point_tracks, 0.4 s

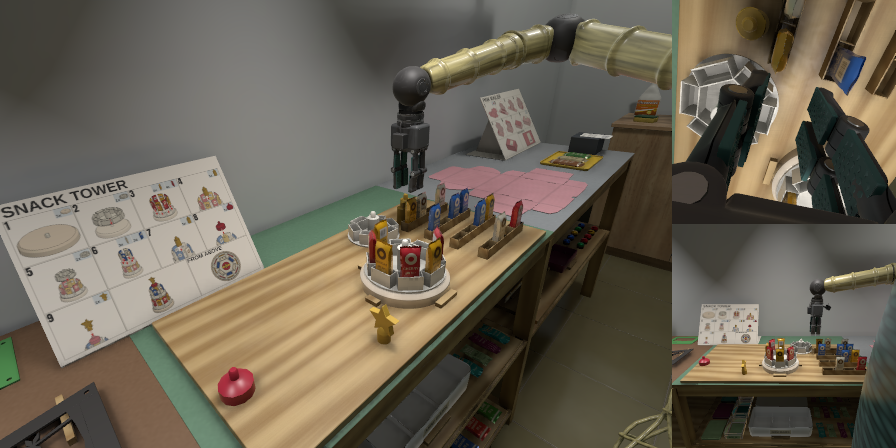R 187 -109 928, 5 91 41, 69 27 -67, 34. Base. Camera 1246, -5 -91 -42
0: (408.9, 133.7, 0.879)
1: (398.8, 178.8, 0.946)
2: (416.2, 182.8, 0.910)
base: (0.000, 0.000, 0.000)

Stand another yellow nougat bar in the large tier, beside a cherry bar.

0: (412.3, 141.3, 0.917)
1: (402.6, 184.0, 0.985)
2: (419.4, 188.0, 0.948)
